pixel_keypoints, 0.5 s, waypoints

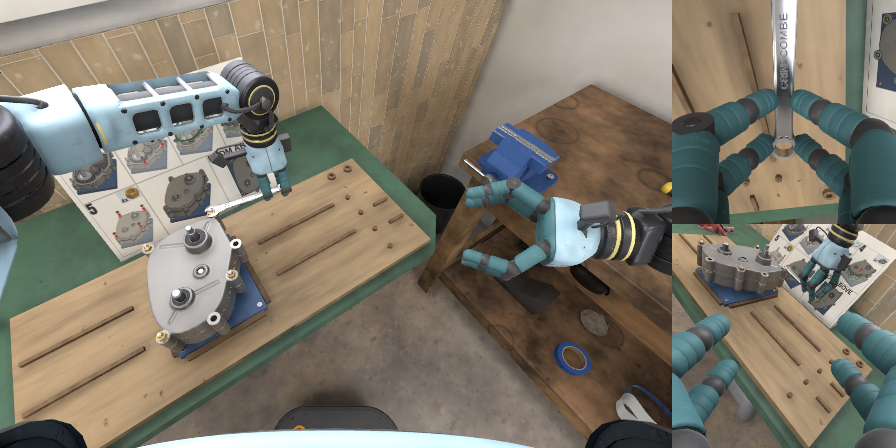R 190 5 426, -93 -6 37, 16 -96 25, 70, tips 18 -43 129, 19 43 130, -19 43 129, -19 -43 130. L -129 -73 641, 0 57 82, -39 -76 52, 6, tips 18 11 130, 19 -11 130, -19 -14 131, -19 14 131. Base. Head 0 55. Camera 606, 0 -57 -82

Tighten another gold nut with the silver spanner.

R740514498634552499637460499t500500501m500499500 L428410444440471451439482453t500476487i500536475m500539472r500460471 B500500500 E500500
